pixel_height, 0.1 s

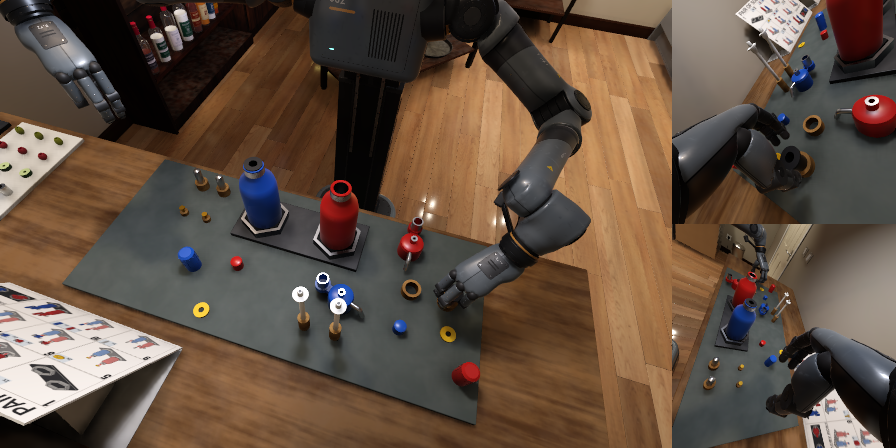R -399 397 513, 0 100 0, 68 0 -73, 54, tips 17 11 124, 27 82 125, 6 82 125, -13 41 66. L 265 620 262, 0 100 0, 87 0 49, 50, tips 17 -13 123, 27 -80 125, 6 -80 124, -13 -40 66. Base. Camera 704, 3 83 55, 100 -4 0

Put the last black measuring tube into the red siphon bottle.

R103102307500500500501t500500500i500501500r500500500 L455289076500500500500t500500500i500500500m500500500r500500500 B500500500
